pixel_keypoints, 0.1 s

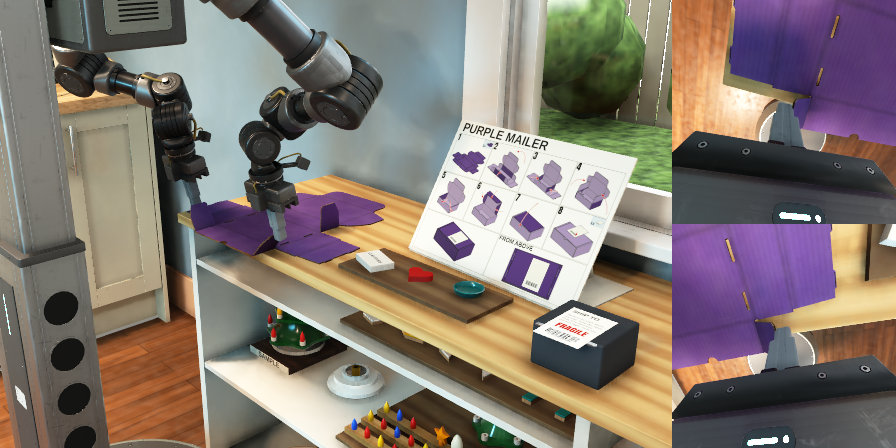R -117 21 1651, 16 87 47, 70 23 -67, 0. L -330 -51 1857, 17 86 47, 70 23 -68, 0. Base. Camera 634, -1 -94 -34

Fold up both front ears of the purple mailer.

R424429505430499511437505511 L351395489369466486364464487
